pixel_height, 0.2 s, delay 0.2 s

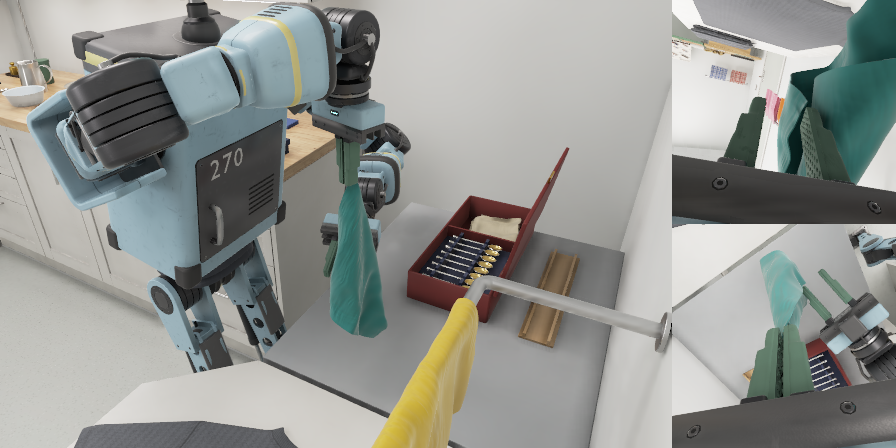R 11 336 723, 0 100 0, -65 1 76, 2. L -9 555 776, -27 31 -91, 96 1 -28, 31. Base. Camera 750, -1 50 86, 100 2 0

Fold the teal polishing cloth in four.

R347175414500500500498 L339270195 B500500500
